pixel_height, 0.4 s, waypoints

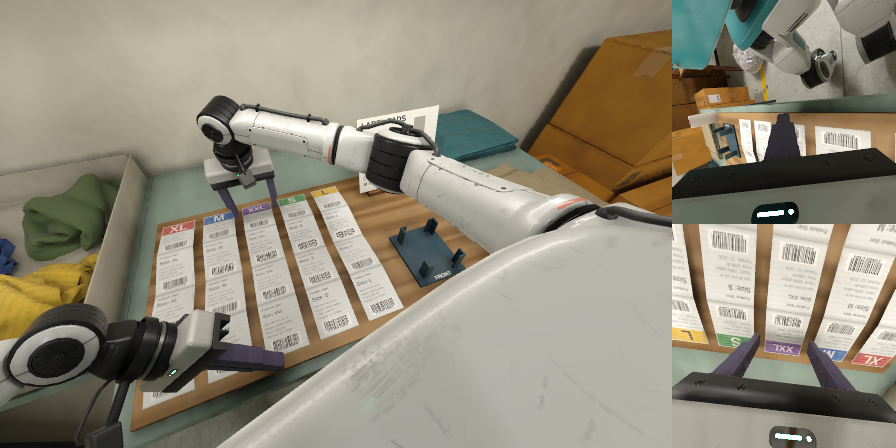R -210 454 452, -7 98 18, -94 0 -35, 88. L -101 455 94, 67 74 8, -70 67 -26, 0. Camera 501, 0 76 66, 100 0 0

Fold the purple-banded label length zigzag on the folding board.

R256211028501500501500 L276362024500499501500
